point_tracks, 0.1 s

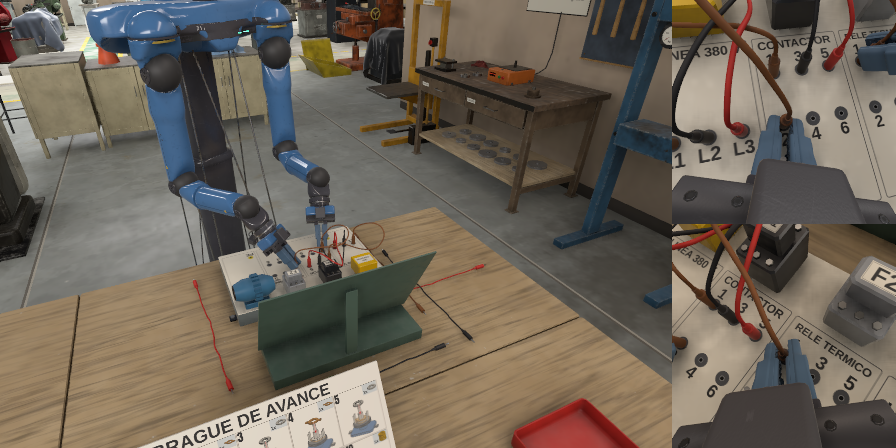R -127 122 1315, 62 76 17, -37 48 -80, 10. L -46 65 1411, 6 99 -15, -100 6 -4, 11. Base. Camera 846, -2 -86 -51
0: (268.0, 232.9, 1.295)
1: (295.6, 260.0, 1.327)
2: (291.2, 265.4, 1.303)
10: (319.0, 207.0, 1.429)
11: (316.4, 243.0, 1.411)
12: (325.7, 242.5, 1.412)
base: (0.000, 0.000, 0.000)

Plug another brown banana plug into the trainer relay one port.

0: (268.8, 234.9, 1.296)
1: (295.1, 263.0, 1.327)
2: (292.2, 266.7, 1.311)
10: (319.3, 208.8, 1.430)
11: (318.2, 244.8, 1.415)
12: (324.2, 244.5, 1.415)
